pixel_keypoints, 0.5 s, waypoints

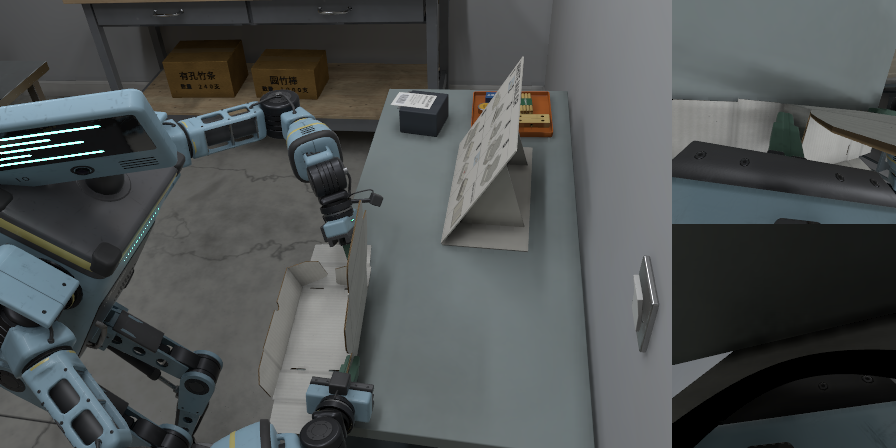R 30 259 1262, 23 -47 85, -97 -9 22, 3. L 45 98 1451, 31 94 16, -26 25 -93, 0. Base. Camera 1832, -10 -77 -62

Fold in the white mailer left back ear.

R500771502520705502511703502 L497521466522599468525590472 B500500500
